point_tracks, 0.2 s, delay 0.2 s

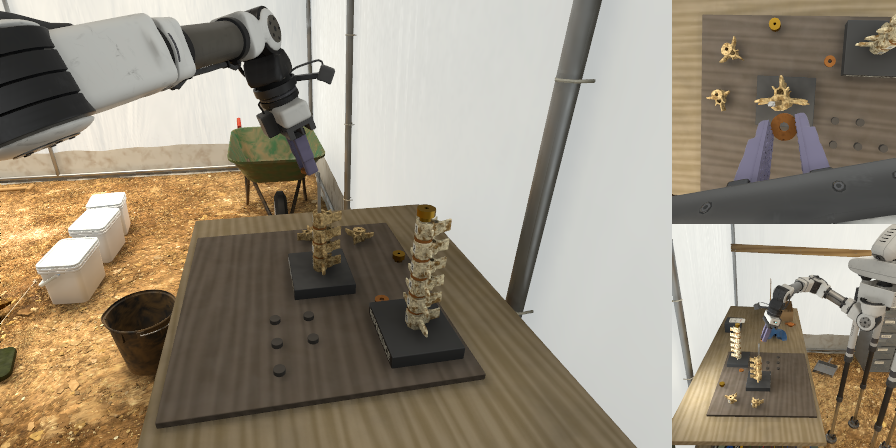R -52 -105 739, 31 77 56, 44 41 -80, 24. Base. Camera 502, 0 -89 -45
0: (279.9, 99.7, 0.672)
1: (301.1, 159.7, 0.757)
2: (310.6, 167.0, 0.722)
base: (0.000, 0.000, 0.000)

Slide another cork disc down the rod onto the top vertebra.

0: (281.6, 97.4, 0.676)
1: (305.2, 159.1, 0.752)
2: (309.6, 162.4, 0.735)
